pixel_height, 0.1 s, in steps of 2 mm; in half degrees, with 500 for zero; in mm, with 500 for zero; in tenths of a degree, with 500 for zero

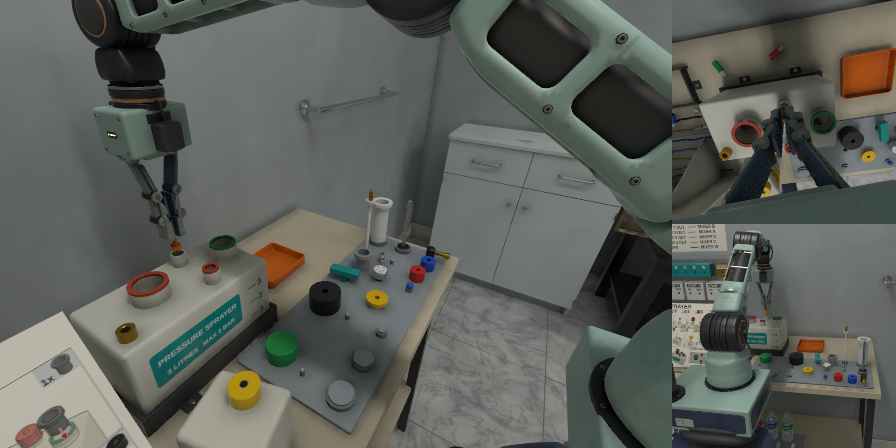R -254 255 452, 0 100 0, 43 0 90, 5. Base. Camera 1232, 2 47 88, 100 -3 0

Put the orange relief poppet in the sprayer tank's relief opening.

R171231483500500500495 B500500500
